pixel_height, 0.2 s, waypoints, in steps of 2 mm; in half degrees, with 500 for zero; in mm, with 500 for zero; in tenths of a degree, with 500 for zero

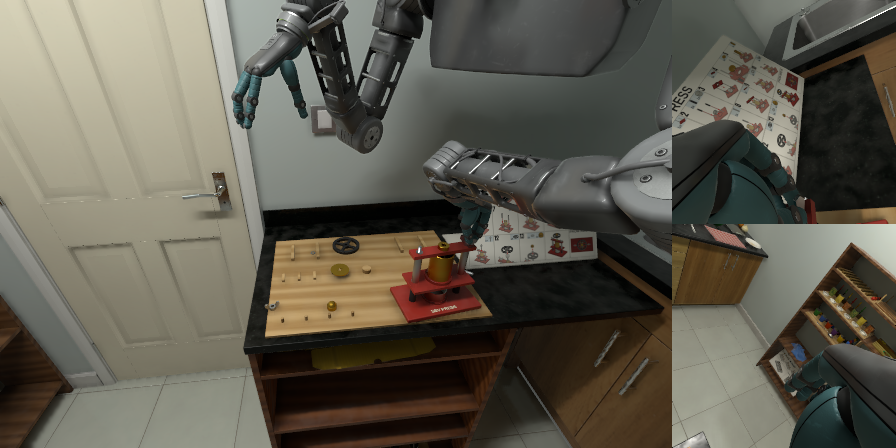R -115 124 600, 0 100 0, -81 0 -58, 96, tips 15 -12 123, 21 106 124, 4 106 125, -13 107 122. L 307 410 612, 0 100 0, -84 0 -54, 1, tips 23 -39 122, 24 -56 125, 7 -56 124, -10 -43 56. Base. Camera 1465, -1 51 86, 100 2 0

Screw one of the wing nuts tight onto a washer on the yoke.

R275115671500500500500 L468239524500553499499t497472486i496517493m498513492r500501501 B500500500
